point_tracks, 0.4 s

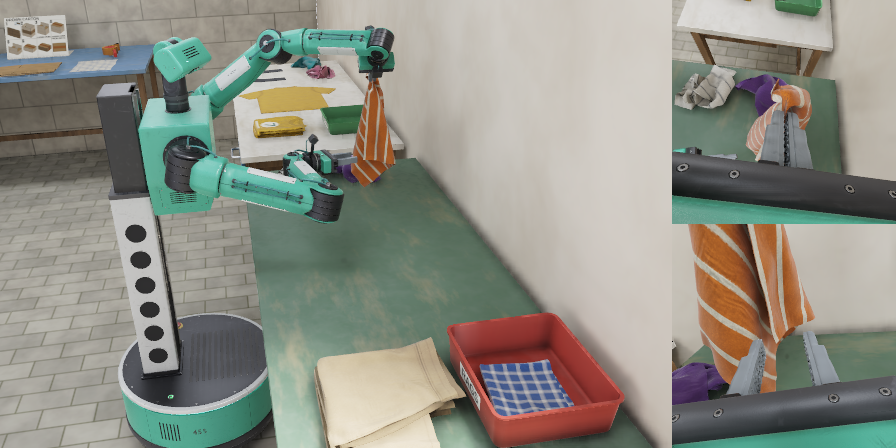R 52 -228 2219, 93 -16 34, 37 39 -84, 39. L 121 -487 2143, -7 27 96, 99 -7 9, 2. Base. Camera 968, -3 -89 -45
0: (317.3, 161.2, 2.179)
1: (346.7, 154.1, 2.244)
2: (353.5, 159.3, 2.194)
10: (376.1, 57.7, 2.028)
11: (374.8, 76.2, 2.144)
12: (368.1, 76.5, 2.142)
base: (0.000, 0.000, 0.000)

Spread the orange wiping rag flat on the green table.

0: (318.8, 161.0, 2.181)
1: (348.0, 153.9, 2.246)
2: (354.9, 159.1, 2.197)
10: (376.1, 57.7, 2.027)
11: (374.5, 76.2, 2.144)
12: (368.4, 76.5, 2.142)
